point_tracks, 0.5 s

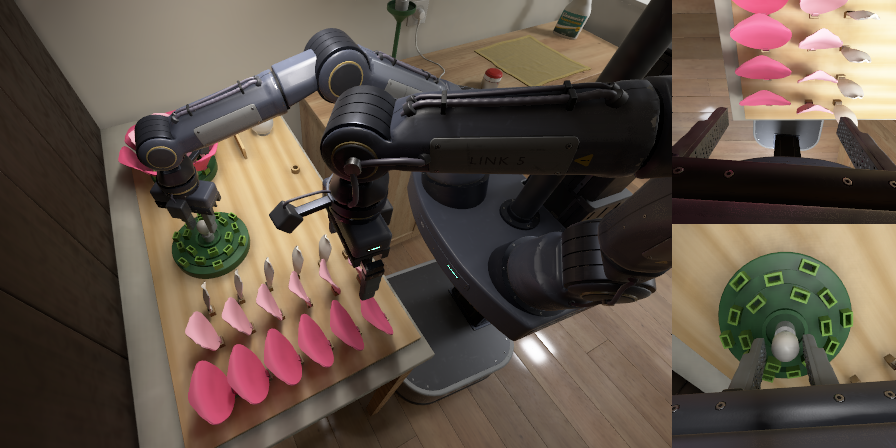R -288 2 721, -2 59 80, 99 15 -9, 37. L 21 48 496, -1 59 80, -36 -75 55, 110. Base. Camera 684, 2 -59 -80
0: (181.1, 185.6, 0.624)
1: (188.2, 221.9, 0.723)
2: (213.4, 225.7, 0.718)
10: (354.5, 203.8, 0.399)
11: (333.9, 222.6, 0.531)
12: (367.6, 294.2, 0.460)
base: (0.000, 0.000, 0.000)

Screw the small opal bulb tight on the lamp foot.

0: (181.0, 185.5, 0.624)
1: (189.4, 231.9, 0.708)
2: (211.6, 215.9, 0.734)
10: (354.6, 203.8, 0.399)
11: (333.9, 222.6, 0.531)
12: (367.6, 294.2, 0.460)
